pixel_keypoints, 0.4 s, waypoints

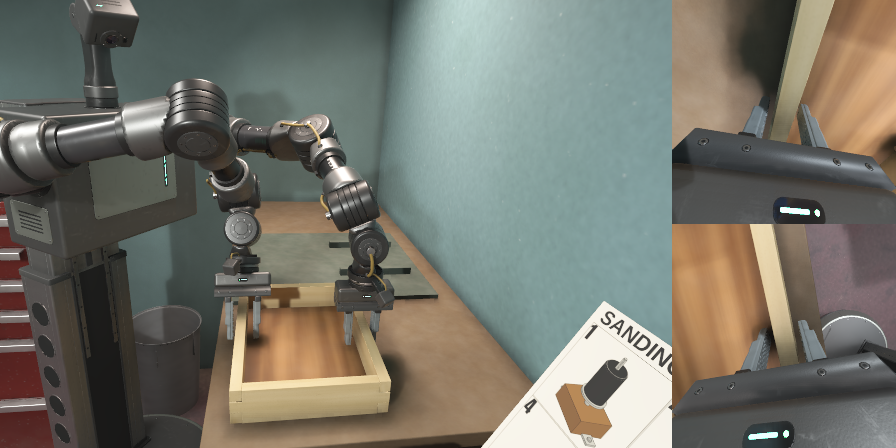R -187 219 898, 2 100 -9, -99 0 -17, 40. L 49 231 907, -5 94 33, -99 0 -16, 40. Base. Camera 538, 5 -95 -32

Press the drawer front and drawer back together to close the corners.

R407563495423652496390654495 L528580496508661495539658496 B500500500
